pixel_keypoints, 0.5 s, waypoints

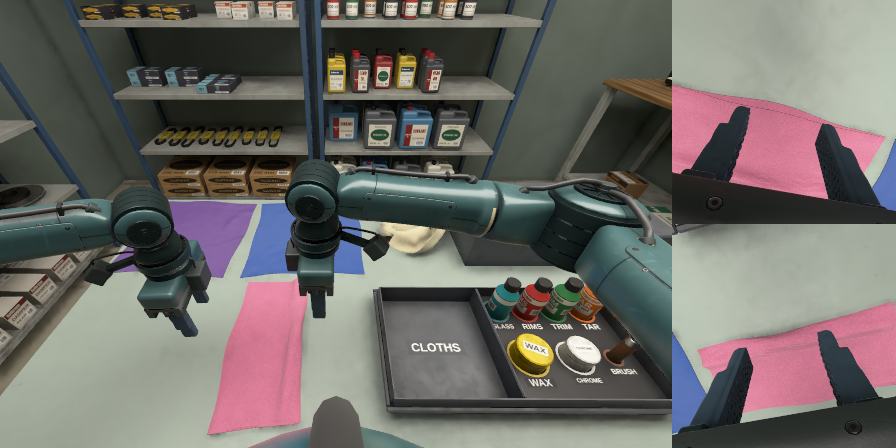R -27 119 484, 0 76 65, 0 65 -76, 53. L -239 151 490, 0 77 64, -6 -64 77, 54. Base. Head 0 40. Camera 546, 0 -77 -64

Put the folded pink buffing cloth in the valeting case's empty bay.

R453583617461617598457674602 L374598618397630595385685606 E500500
